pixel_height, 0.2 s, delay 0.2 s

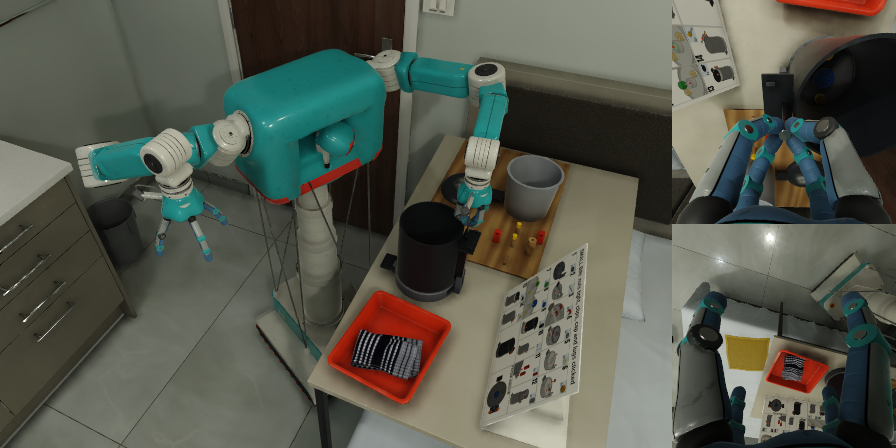R -326 789 788, 0 100 0, 81 0 59, 126, tips 0 -73 123, 72 0 123, 0 72 123, -72 0 123. L 308 962 993, 1 100 1, -94 1 -33, 8, tips 0 11 122, 9 0 123, 0 -11 123, -12 0 123. Base. Camera 1239, -2 70 72, 100 3 0

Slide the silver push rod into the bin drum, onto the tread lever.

R191235450i500500500r500500500 L467228246500500500492t499488493i481501488m497519489r520501488 B500500500
